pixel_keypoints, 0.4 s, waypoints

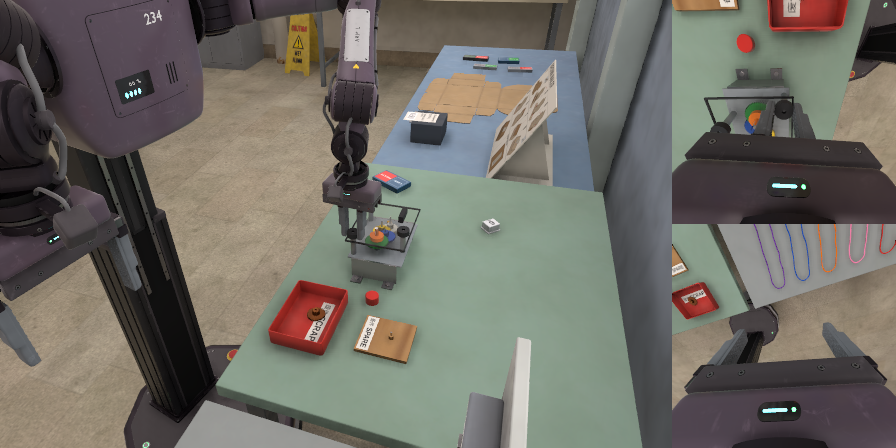R -264 92 503, 5 81 58, -53 51 -68, 110. L 36 15 1022, 5 82 58, -90 -22 38, 25. Base. Camera 711, -5 -82 -58

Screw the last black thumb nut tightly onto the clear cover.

R201488500298576500187694500 L514436500503505503529514497 B500500500
